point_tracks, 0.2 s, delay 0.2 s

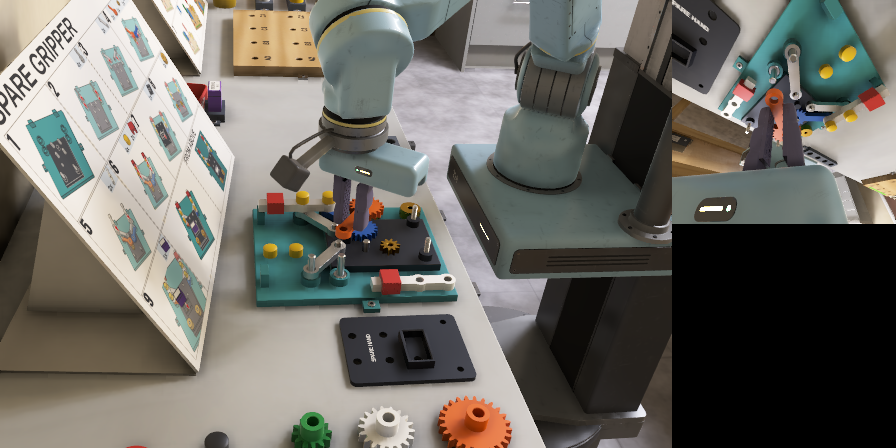R 11 -12 746, -6 83 55, -88 -31 36, 12. Camera 1337, 7 -83 -55
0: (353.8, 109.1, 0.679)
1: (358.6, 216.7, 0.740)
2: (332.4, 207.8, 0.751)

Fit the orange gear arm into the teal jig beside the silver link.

0: (355.5, 126.1, 0.683)
1: (357.0, 231.3, 0.744)
2: (335.9, 222.6, 0.756)
